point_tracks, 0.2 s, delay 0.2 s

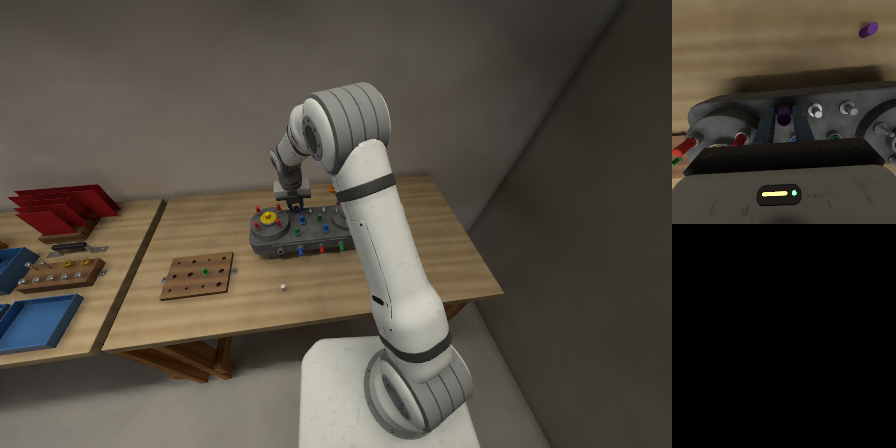R -139 -56 838, -1 56 83, 99 -11 9, 25. Base. Head -3 49. Camera 725, 0 -65 -76
0: (290.6, 183.2, 0.739)
1: (289.0, 207.6, 0.836)
2: (301.9, 206.3, 0.840)
base: (0.000, 0.000, 0.000)
head: (-0.051, 0.862)

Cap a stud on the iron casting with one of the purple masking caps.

0: (290.1, 179.1, 0.744)
1: (288.6, 207.0, 0.832)
2: (301.5, 205.8, 0.836)
